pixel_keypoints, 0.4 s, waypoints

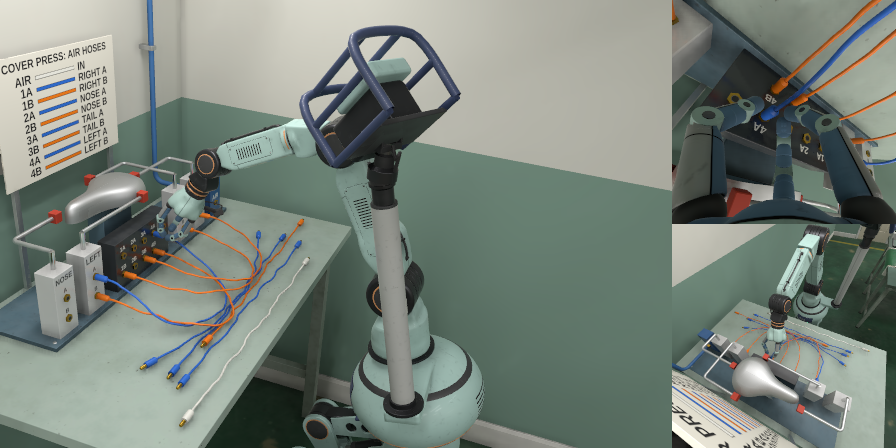R -443 25 1659, -58 70 42, -13 43 -89, 18, tips 0 -34 147, 8 4 147, -7 4 147. Base. Camera 919, 10 -89 -44

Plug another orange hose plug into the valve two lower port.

R390441527380481539368489539t500500500i500500500m500500501 B500500500
